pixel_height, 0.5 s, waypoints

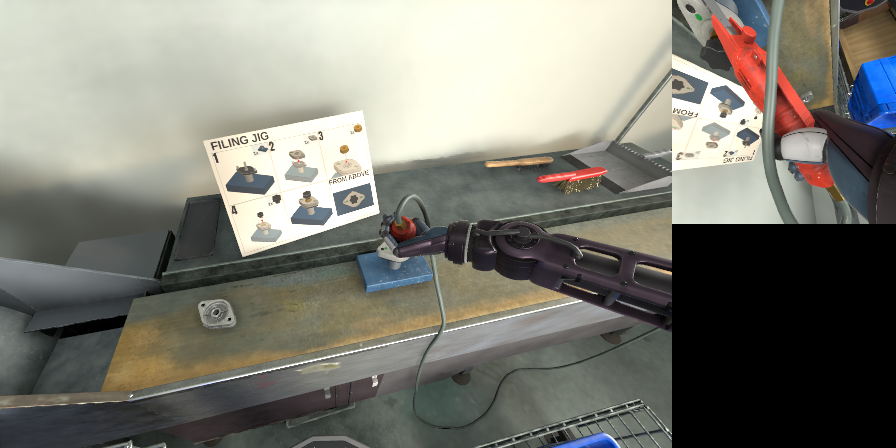R 85 324 346, -60 -22 77, -60 75 -26, 0, tips 46 52 78, 22 44 97, 6 25 76, -6 23 78, -17 30 77. Base. Head 22 45. Camera 572, 0 71 71, 100 0 0

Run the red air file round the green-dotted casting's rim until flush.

R380211250500496497500t493512491i496492496m499500496r500499496l503497495 B500500500 E500500
